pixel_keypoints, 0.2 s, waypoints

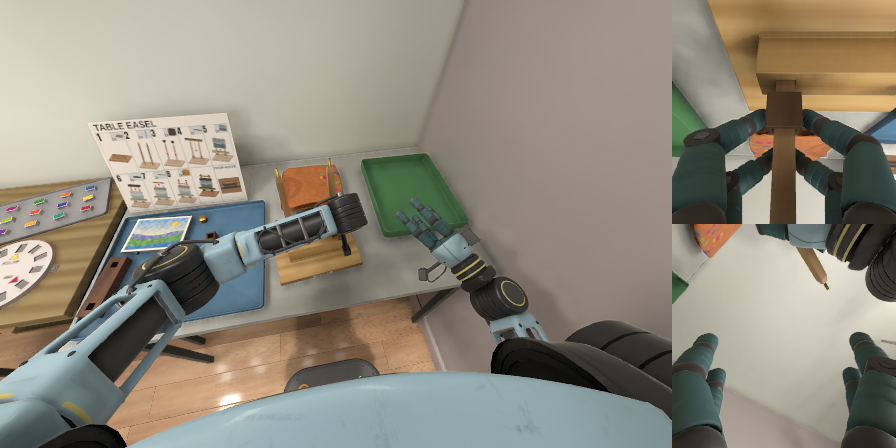R 179 -26 499, -55 -75 38, -54 -3 -84, 112, tips 19 -66 131, 19 66 131, -19 66 131, -19 -66 131. L -8 -4 659, -13 7 99, -97 21 -15, 22, tips 19 19 130, 19 -19 130, -19 -6 127, -19 5 126. Base. Camera 637, 0 -59 -81

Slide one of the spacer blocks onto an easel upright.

R619546500585484500571478500t500500500i500500500m500500500r500500500 L503496513493502512501499509t500484494i501528487m500513493r500487493 B500500500
